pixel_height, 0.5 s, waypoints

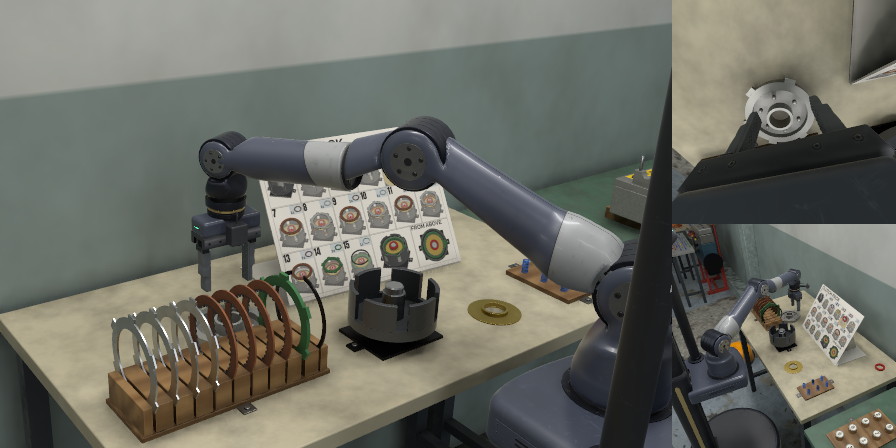R -161 664 1360, 1 100 -1, 79 0 61, 72. Base. Camera 749, 2 38 93, 100 -5 0

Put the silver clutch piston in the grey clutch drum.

R228297068483503487500
